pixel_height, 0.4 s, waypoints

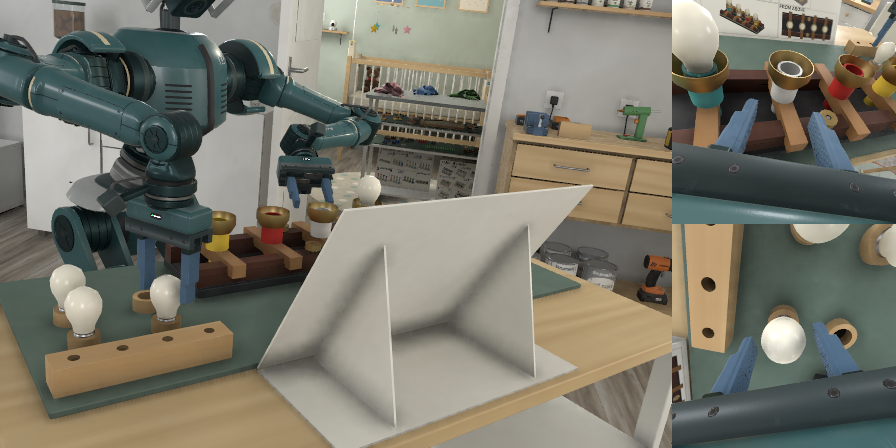R -196 368 815, -1 100 0, -88 -1 47, 61. L -11 339 1215, 23 38 -89, -97 0 -25, 56. Base. Camera 444, 3 30 95, 100 -10 0

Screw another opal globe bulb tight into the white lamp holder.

R166293066500500500500 L312200105 B500500500
